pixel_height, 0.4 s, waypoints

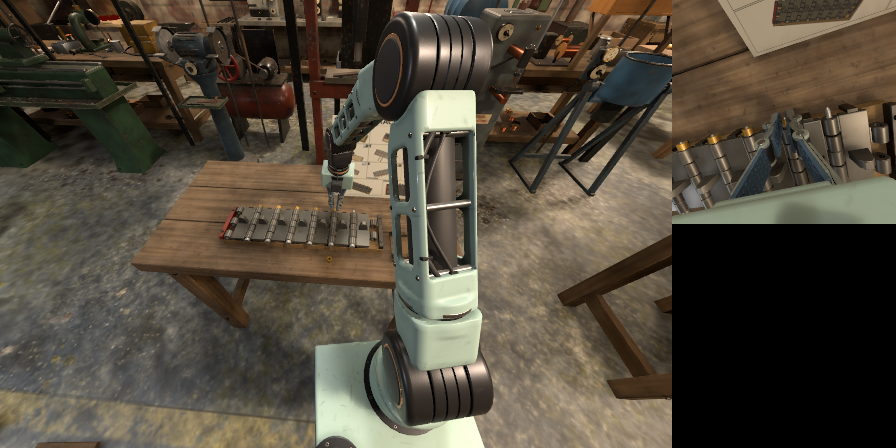R -3 579 573, -5 99 14, 99 6 -8, 9. Base. Camera 641, 0 77 64, 100 0 0

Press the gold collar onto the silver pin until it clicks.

R333208047495500464499 B500500500
